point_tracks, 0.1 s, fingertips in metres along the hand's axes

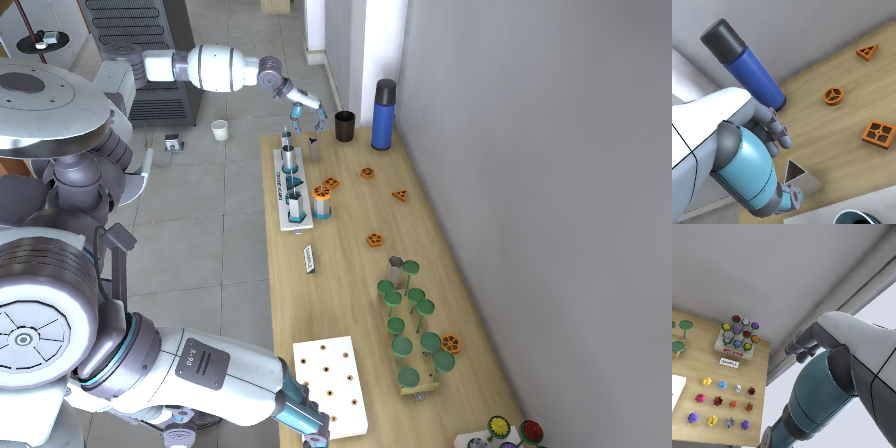R -94 207 473, -1 69 72, 99 9 -8, 119, tips 21 -14 152, 30 130 154, 6 130 155. L -101 -349 1628, -1 70 71, -96 20 -20, 50, tips 21 -23 153, 34 -93 155, 9 -93 155. Base. Camera 1931, 0 -69 -72
0: (227.6, 365.3, 0.387)
1: (183.2, 409.3, 0.478)
2: (311.0, 426.2, 0.467)
3 thumb: (0.021, -0.014, 0.152)
4 index: (0.030, 0.130, 0.154)
5 middle: (0.006, 0.130, 0.155)
10: (306.2, 98.1, 1.542)
11: (298.2, 129.1, 1.621)
12: (316.8, 126.1, 1.635)
13 thumb: (0.021, -0.023, 0.153)
14 index: (0.034, -0.093, 0.155)
15 middle: (0.009, -0.093, 0.155)
base: (0.000, 0.000, 0.000)

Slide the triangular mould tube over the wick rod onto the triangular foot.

0: (225.6, 366.0, 0.386)
1: (181.6, 409.8, 0.478)
2: (309.6, 426.8, 0.466)
10: (310.1, 103.5, 1.570)
11: (302.2, 133.6, 1.650)
12: (320.6, 130.5, 1.663)
15 middle: (0.009, -0.092, 0.155)
